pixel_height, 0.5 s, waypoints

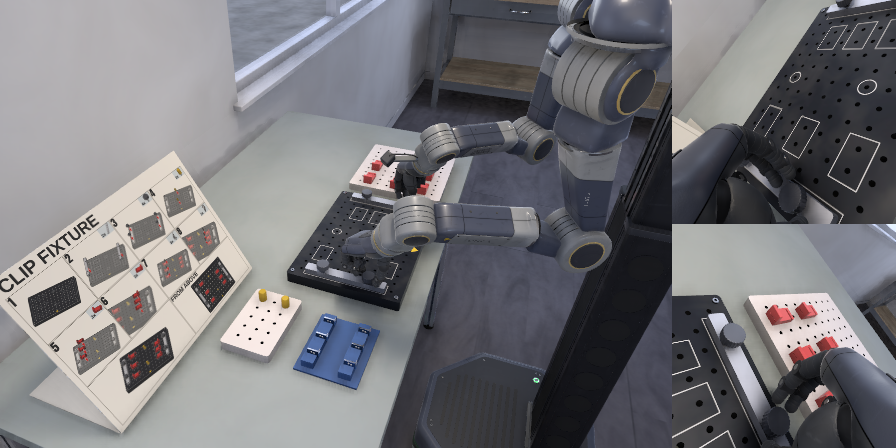R 180 673 1027, 0 100 0, -22 0 98, 33, tips 15 22 124, 24 70 125, 6 70 125, -10 41 64, -22 39 57. L 72 674 747, 0 100 0, 63 0 -78, 34, tips 16 -22 124, 23 -71 126, 6 -72 125, -10 -40 64, -22 -39 58. Base. Camera 709, 1 59 81, 100 -1 0

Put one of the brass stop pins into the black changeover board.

R410184064499475500496t501502500i500499500m500500500r500500502l500500503 L347264068499506500492t500497500i501505499m500504500r500500501l500500501 B500500500
